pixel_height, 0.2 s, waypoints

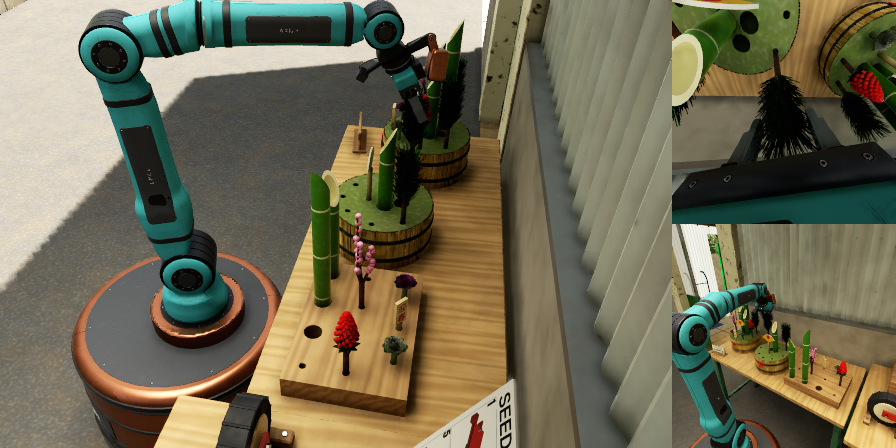R 189 644 1249, 42 90 5, -11 0 99, 59. Camera 971, 0 62 79, 100 0 0

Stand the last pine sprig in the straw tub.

R416117308500500500496
